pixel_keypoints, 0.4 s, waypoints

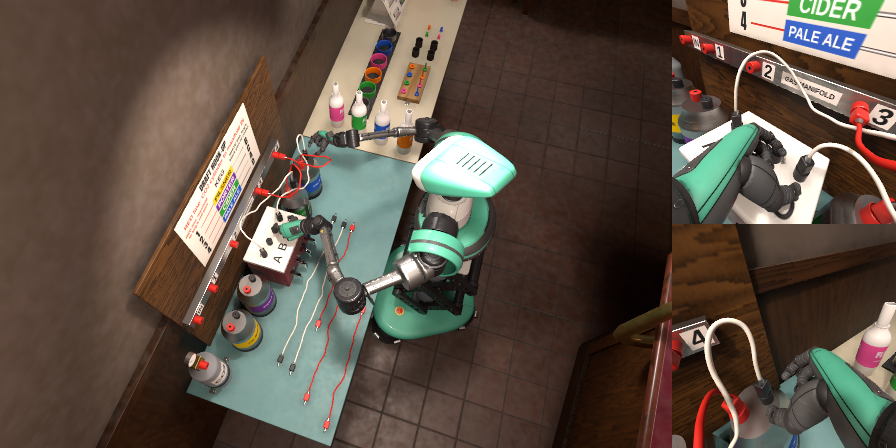R -101 -320 1955, -61 56 56, -38 -83 42, 27, tips 18 18 124, 15 76 125, 7 44 67, -10 42 60, -22 40 54. L -213 -10 1818, -35 -25 90, 86 -47 20, 27, tips 17 -17 124, 16 -76 125, 7 -42 68, -10 -42 60, -22 -41 54. Base. Camera 1857, -4 -45 -89

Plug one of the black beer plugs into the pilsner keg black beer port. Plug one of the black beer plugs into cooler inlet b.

R507359481501395496494379495t498498500i499501500m500500508r500499506l500499504 L472522463474521471459527468t499501500i500498500m500499506r500501506l500501504 B500500500
